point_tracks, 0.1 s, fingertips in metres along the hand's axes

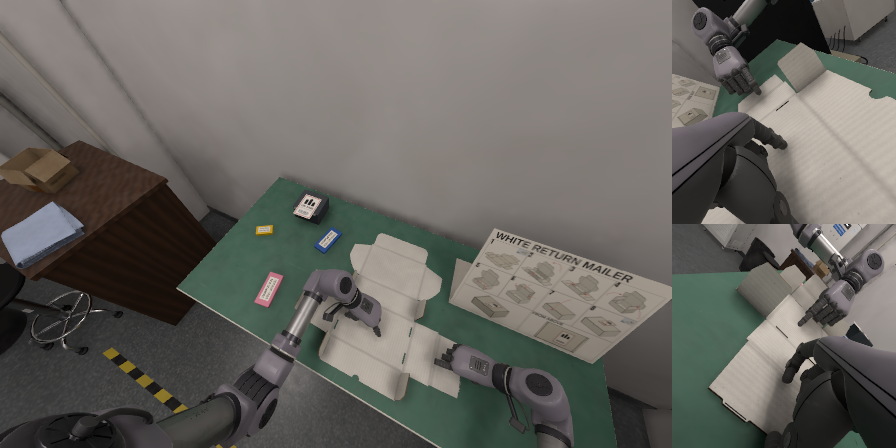R 342 424 673, -4 43 90, -91 -40 15, 34, tips 15 11 110, 24 77 110, 5 43 74, -11 40 66, -27 38 59. L 93 325 734, 1 59 81, -90 -35 27, 72, tips 15 15 122, 26 -102 126, 5 -43 74, -11 -40 66, -27 -37 60. Base. Camera 1649, 0 -58 -81
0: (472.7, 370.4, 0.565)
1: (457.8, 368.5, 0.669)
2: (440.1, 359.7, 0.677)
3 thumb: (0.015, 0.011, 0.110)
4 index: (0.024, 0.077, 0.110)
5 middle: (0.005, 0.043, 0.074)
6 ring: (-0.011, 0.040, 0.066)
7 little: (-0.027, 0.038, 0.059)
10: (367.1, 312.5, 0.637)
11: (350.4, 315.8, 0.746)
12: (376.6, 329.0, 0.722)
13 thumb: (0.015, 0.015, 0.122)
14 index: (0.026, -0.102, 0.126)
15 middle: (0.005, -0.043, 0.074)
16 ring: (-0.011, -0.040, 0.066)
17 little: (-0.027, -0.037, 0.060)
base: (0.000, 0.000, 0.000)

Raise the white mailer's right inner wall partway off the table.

0: (476.8, 371.3, 0.552)
1: (454.3, 365.8, 0.661)
2: (441.8, 359.4, 0.663)
3 thumb: (0.015, 0.018, 0.108)
4 index: (0.023, 0.078, 0.110)
10: (367.2, 314.7, 0.645)
11: (349.8, 317.2, 0.754)
12: (375.1, 329.9, 0.732)
13 thumb: (0.015, 0.012, 0.123)
14 index: (0.026, -0.108, 0.124)
15 middle: (0.005, -0.043, 0.075)
